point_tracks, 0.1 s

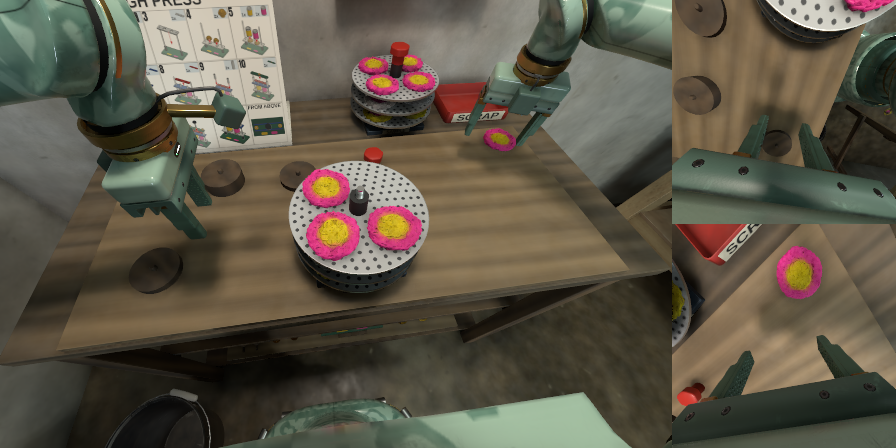R 319 -182 526, 2 49 87, 95 27 -18, 88. L -184 -13 352, 0 55 83, 13 83 -55, 44. Base. Head -7 56. Camera 430, 0 -56 -83
0: (532.2, 73.0, 0.421)
1: (466.3, 126.6, 0.535)
2: (523.4, 137.8, 0.516)
10: (143.2, 139.8, 0.252)
11: (193.5, 233.2, 0.335)
12: (201.0, 194.8, 0.370)
base: (0.000, 0.000, 0.000)
head: (-0.121, 0.981)

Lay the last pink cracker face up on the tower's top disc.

0: (536.9, 71.8, 0.456)
1: (476.0, 118.9, 0.577)
2: (528.8, 134.7, 0.548)
10: (143.1, 139.9, 0.252)
11: (193.6, 233.2, 0.335)
12: (201.0, 194.8, 0.370)
